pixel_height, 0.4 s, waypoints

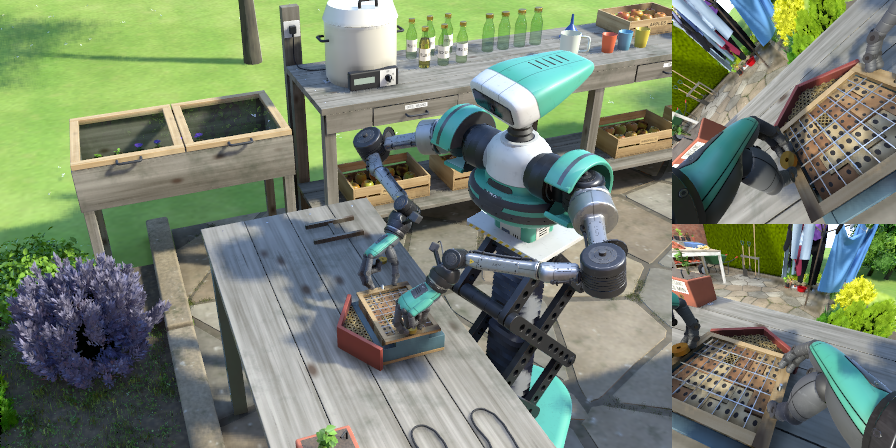R 84 1166 1605, 9 86 -50, -95 -8 -30, 52, tips 16 13 124, 24 80 125, 6 80 125, -10 40 66, -21 39 60. L 147 1164 1412, 1 100 0, 97 -1 22, 21, tips 16 -28 124, 24 -63 125, 6 -63 125, -10 -40 61, -21 -40 55. Base. Camera 1263, -2 52 86, 100 4 0

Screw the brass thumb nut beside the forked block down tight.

R381284091500500501502t494499500i500500500m500500501r500501500l500500501 L410326100500575501484t500489497i499506498m499505498r500499496l500499497 B500500501
